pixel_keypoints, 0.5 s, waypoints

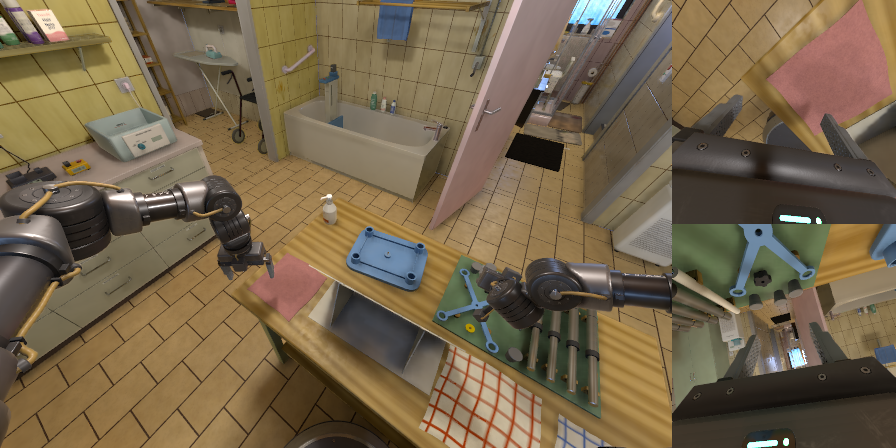R 452 147 695, 43 -8 90, -83 -43 36, 69. L -251 149 740, 0 71 70, 100 -3 3, 110. Base. Camera 734, 0 -71 -71

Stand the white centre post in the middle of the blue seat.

R708623503699623515682610495 L404535500 B501500500
